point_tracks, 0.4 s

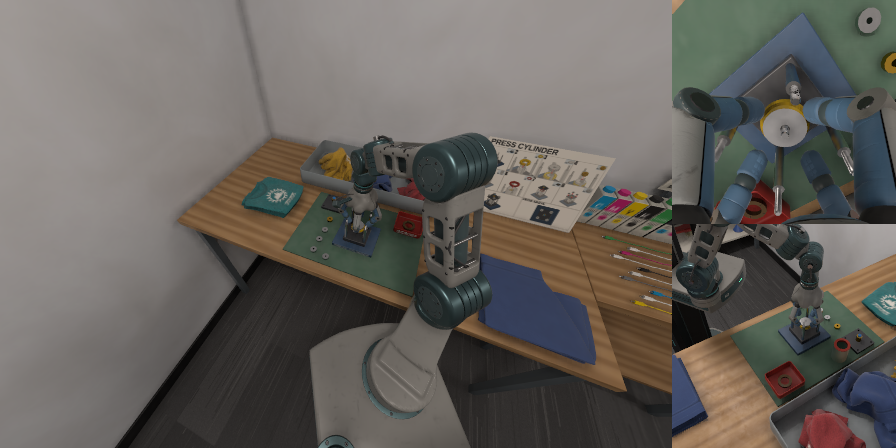R 85 -10 824, 0 65 76, 27 -74 62, 54, tips 0 -36 158, 36 0 157, 0 36 157, -36 0 158. Base. Camera 733, 0 -65 -76
0: (360.9, 196.2, 0.733)
1: (355.9, 227.7, 0.801)
2: (359.9, 213.1, 0.847)
3: (0.000, -0.036, 0.158)
4: (0.036, 0.000, 0.157)
5: (0.000, 0.036, 0.157)
6: (-0.036, 0.000, 0.158)
base: (0.000, 0.000, 0.000)

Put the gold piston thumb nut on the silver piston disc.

0: (361.4, 177.1, 0.678)
1: (358.5, 213.0, 0.746)
2: (357.9, 197.7, 0.794)
